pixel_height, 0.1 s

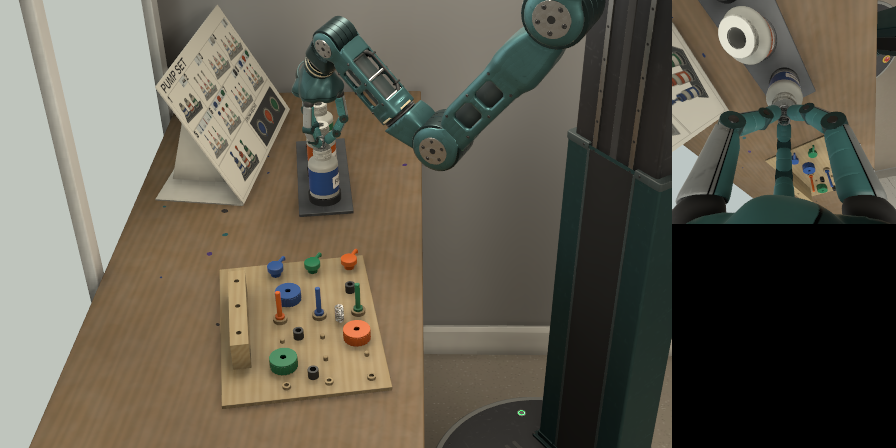R -74 942 1696, 0 100 0, 55 0 -84, 11, tips 0 -13 152, 12 7 152, -13 7 152. Base. Camera 1094, -3 56 83, 100 5 0

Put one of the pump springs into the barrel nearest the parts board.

R320138147500500500489t500508496i490495495m511493494 B500500500
